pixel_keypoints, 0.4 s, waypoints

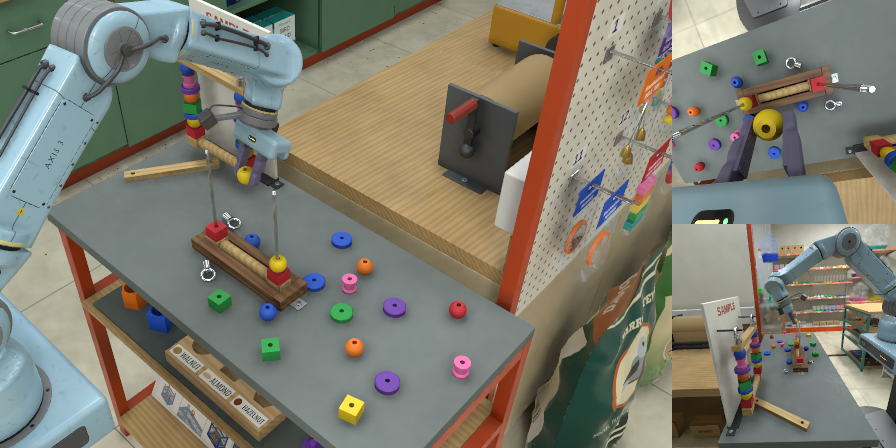R -164 -95 1258, -31 88 37, -69 -47 54, 30. Camera 963, 2 -76 -65

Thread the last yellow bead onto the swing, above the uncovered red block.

R402267506385368506378361492
